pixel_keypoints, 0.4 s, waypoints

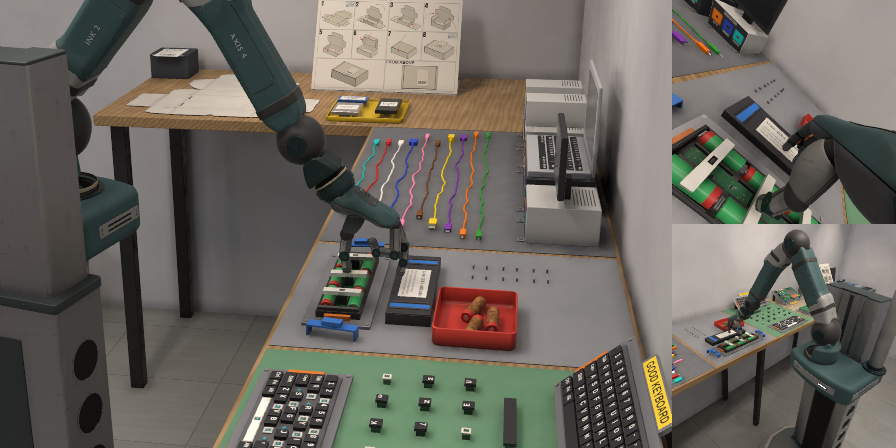R 62 67 1649, 0 94 35, 99 5 -15, 48, tips 15 2 124, 15 88 125, 6 44 74. Base. Camera 681, 0 -94 -35

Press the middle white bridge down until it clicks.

R536473505520578504553580505t500507501i500500500m500500500 B500500500
